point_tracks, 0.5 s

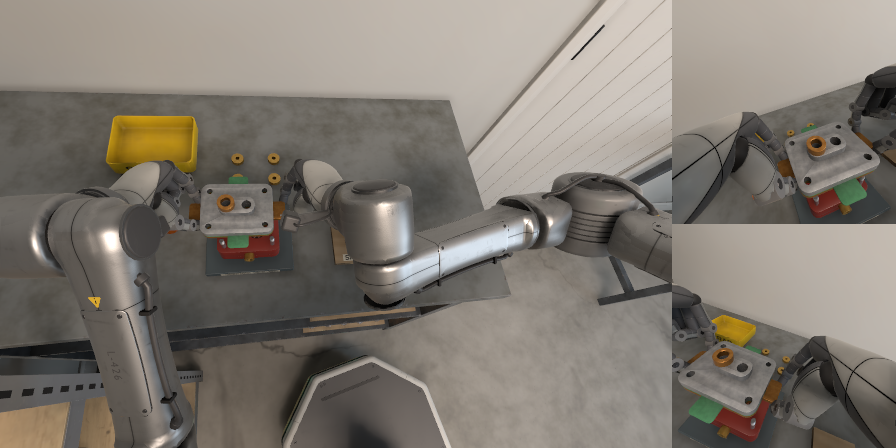R -82 -28 557, -50 39 78, -11 -92 39, 12, tips 15 30 134, 20 68 135, 7 49 67, -11 47 60. L -224 -21 528, 23 34 91, 13 92 -38, 15, tips 15 -29 134, 18 -70 136, 7 -49 68, -12 -47 60. Base. Camera 1506, 15 -40 -91
0: (319.0, 169.9, 0.464)
1: (286.8, 215.2, 0.551)
2: (285.8, 198.1, 0.563)
3: (0.015, 0.030, 0.134)
4: (0.020, 0.068, 0.135)
5: (0.007, 0.049, 0.067)
6: (-0.011, 0.047, 0.060)
10: (136.7, 173.5, 0.419)
11: (194.3, 219.6, 0.522)
12: (195.1, 200.0, 0.535)
13: (0.015, -0.029, 0.134)
14: (0.018, -0.070, 0.136)
15: (0.007, -0.049, 0.068)
16: (-0.012, -0.047, 0.060)
base: (0.000, 0.000, 0.000)

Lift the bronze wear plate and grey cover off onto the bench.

0: (317.3, 170.6, 0.462)
1: (284.5, 212.6, 0.551)
2: (283.8, 201.9, 0.559)
3: (0.019, 0.065, 0.121)
4: (0.022, 0.040, 0.123)
5: (0.007, 0.048, 0.068)
10: (140.4, 173.9, 0.420)
11: (197.5, 215.8, 0.526)
12: (198.0, 204.5, 0.533)
13: (0.019, -0.063, 0.120)
14: (0.023, -0.037, 0.121)
15: (0.007, -0.048, 0.068)
